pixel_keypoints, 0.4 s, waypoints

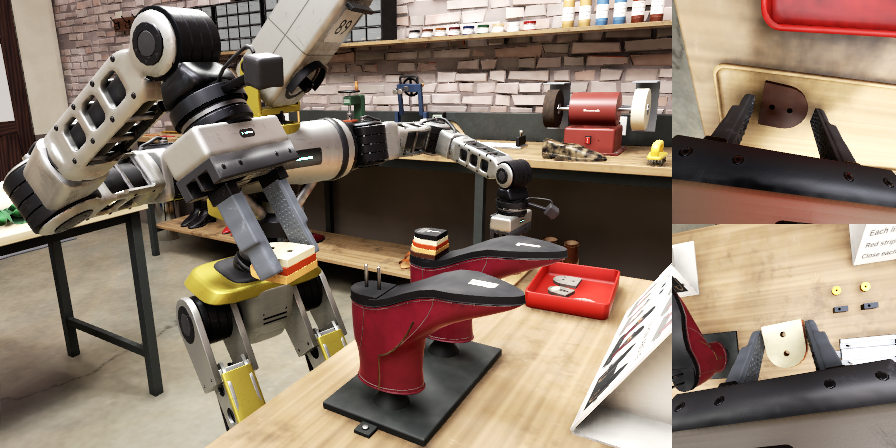R -44 26 491, 47 88 -2, -50 24 -83, 48. L 395 92 1280, 4 96 27, -66 22 -71, 66. Base. Camera 462, -4 -96 -26

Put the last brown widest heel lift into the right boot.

R386363500466529490430556511 L673483500665565508677554492
